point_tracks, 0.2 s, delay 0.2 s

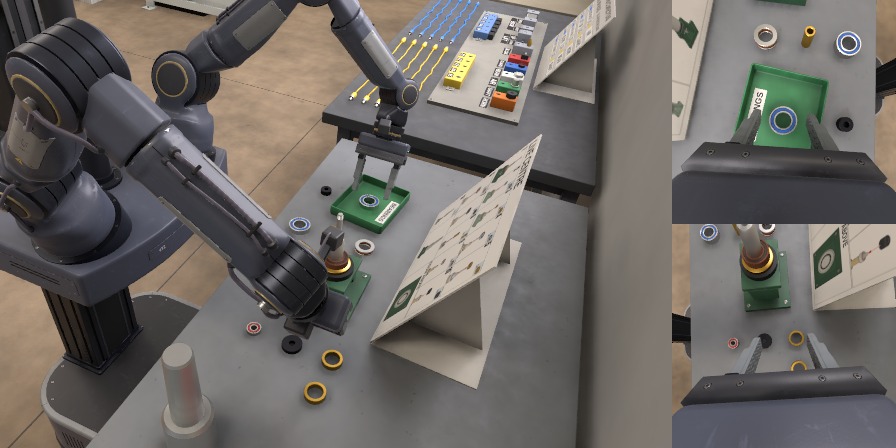R -26 146 815, 12 38 92, 92 30 -25, 65. L 81 -78 1207, -26 95 19, -92 -30 24, 65. Base. Camera 747, 8 -77 -64
0: (304.4, 298.0, 0.706)
1: (293.4, 308.1, 0.826)
2: (343.4, 327.3, 0.805)
10: (384.9, 137.6, 1.185)
11: (353.0, 183.6, 1.218)
12: (387.9, 194.3, 1.197)
base: (0.000, 0.000, 0.000)

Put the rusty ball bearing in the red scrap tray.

0: (310.0, 242.9, 0.767)
1: (298.9, 259.7, 0.888)
2: (345.5, 276.3, 0.867)
10: (385.0, 137.6, 1.185)
11: (353.0, 183.6, 1.218)
12: (387.9, 194.3, 1.197)
